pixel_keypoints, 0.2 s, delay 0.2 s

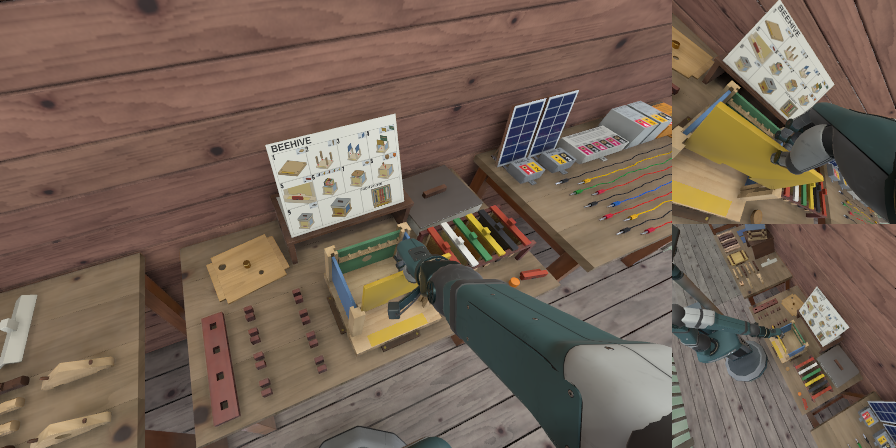R 156 104 638, 13 50 86, -19 -84 51, 3, tips 15 38 124, 26 54 125, 5 58 126. Base. Head 70 53. Camera 873, 0 -61 -80

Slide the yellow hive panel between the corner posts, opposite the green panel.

R574545534570582532568573526t508531485i493482491m500487494 B500500500
